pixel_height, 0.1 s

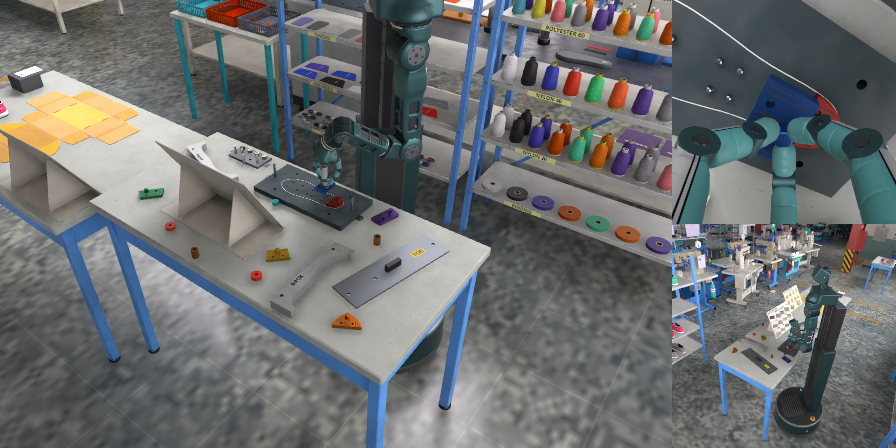R -42 1113 1640, 0 100 0, 78 0 -62, 9, tips 0 -13 151, 10 6 152, -11 7 152. Base. Camera 1204, -1 62 78, 100 1 0

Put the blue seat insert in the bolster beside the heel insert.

R326182087500500500491t499515491i483490489m517485487 B500500500
